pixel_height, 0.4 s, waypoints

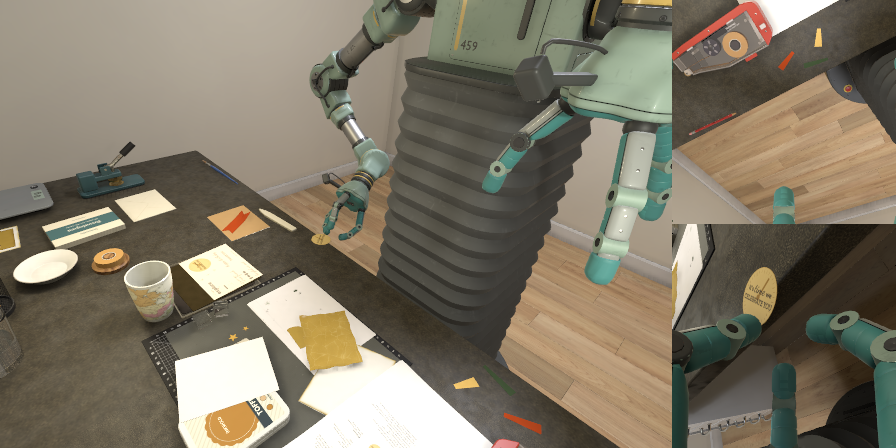R 22 530 816, -45 50 -74, 26 86 43, 35, tips 0 -26 147, 22 13 146, -22 13 146. L 227 160 291, 0 100 0, -67 0 75, 142, tips 0 82 147, 71 -41 147, -71 -41 147. Camera 531, 3 53 85, 100 -5 0

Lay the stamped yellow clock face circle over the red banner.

R326234005500500500499t500500500i500500500m500500500 L577212372
